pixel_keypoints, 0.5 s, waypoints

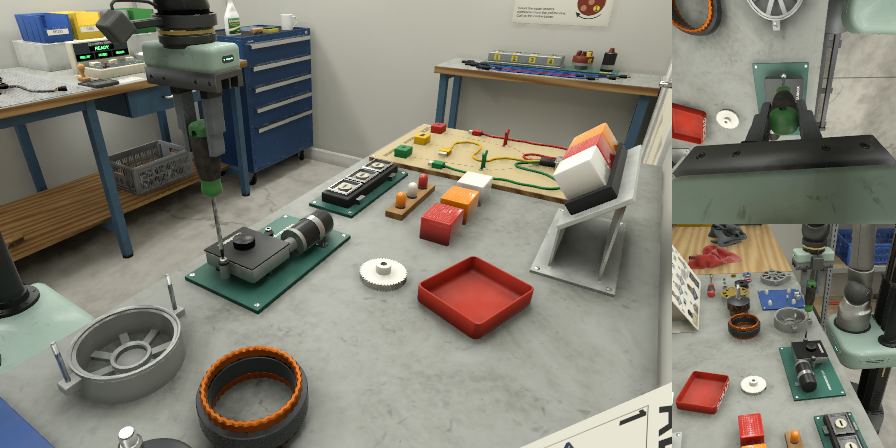R -169 -103 571, 0 87 49, -88 -23 42, 31. Base. Camera 415, 0 -88 -48

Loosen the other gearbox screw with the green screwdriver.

R353226503366383489370368515 B500500500
